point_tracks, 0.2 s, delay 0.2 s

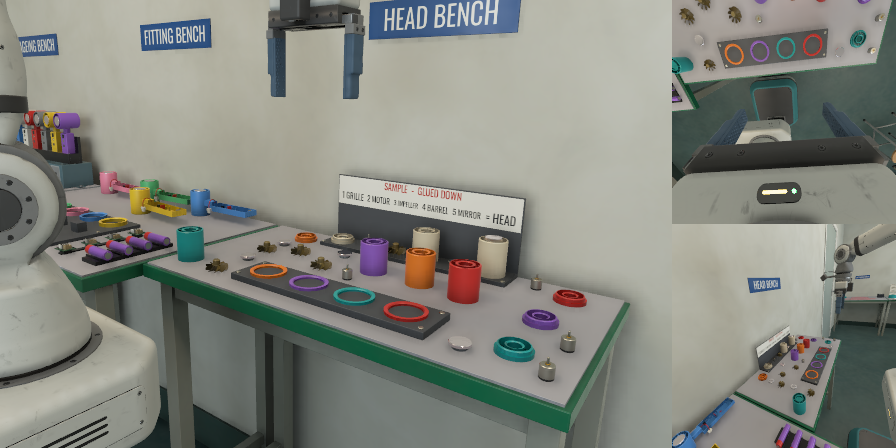R -30 -173 670, -2 97 24, 79 16 -59, 110. Camera 315, 2 -97 -24
0: (312.7, -14.2, 0.641)
1: (274.8, 86.8, 0.709)
2: (353.1, 88.0, 0.632)

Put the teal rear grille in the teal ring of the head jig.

0: (320.2, -5.5, 0.640)
1: (292.6, 95.1, 0.696)
2: (347.4, 96.6, 0.643)
